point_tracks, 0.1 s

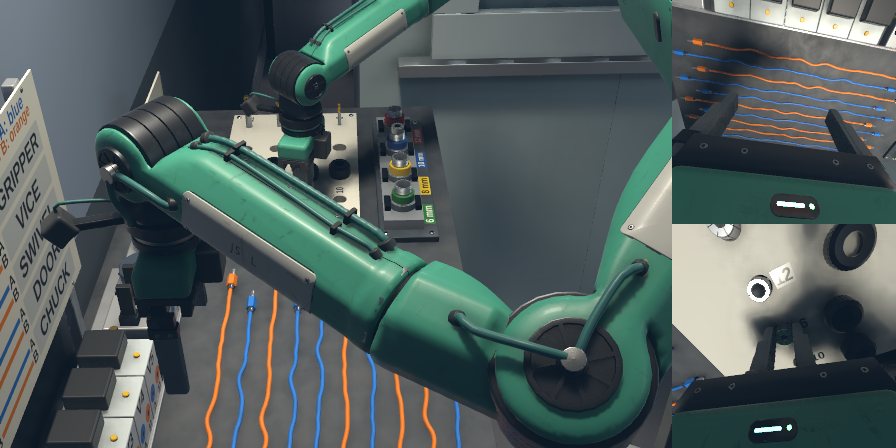R -53 -54 1409, 2 81 59, 26 -57 78, 21. L -144 107 812, 3 81 59, 1 -59 81, 110. Base. Camera 1676, -2 -81 -59
0: (300.4, 127.8, 1.338)
1: (299.9, 197.5, 1.393)
2: (307.1, 184.1, 1.425)
10: (168.0, 234.5, 0.742)
11: (195.5, 290.5, 0.865)
12: (174.7, 384.5, 0.759)
base: (0.000, 0.000, 0.000)

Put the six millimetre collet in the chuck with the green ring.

0: (300.5, 120.1, 1.330)
1: (301.0, 188.7, 1.388)
2: (306.3, 179.0, 1.412)
10: (168.1, 234.4, 0.742)
11: (195.6, 290.4, 0.865)
12: (174.7, 384.4, 0.759)
